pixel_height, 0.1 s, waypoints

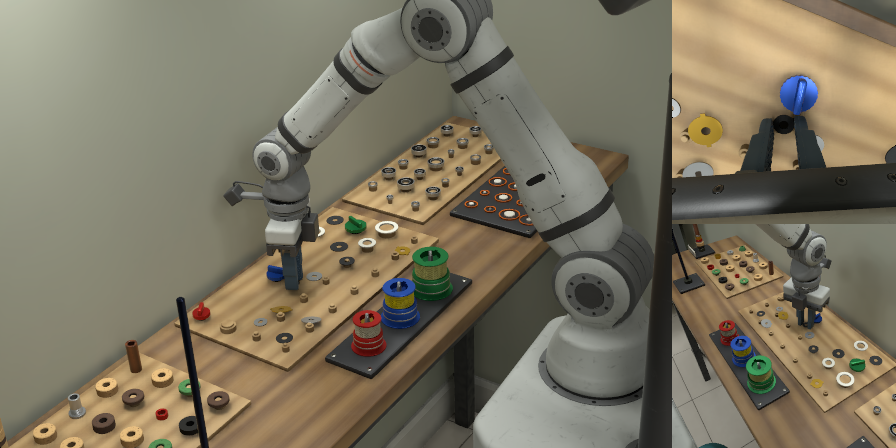R -135 970 1516, -1 100 0, 20 0 98, 20. Camera 994, -3 50 87, 100 7 0

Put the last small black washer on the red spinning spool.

R302258076500501500498
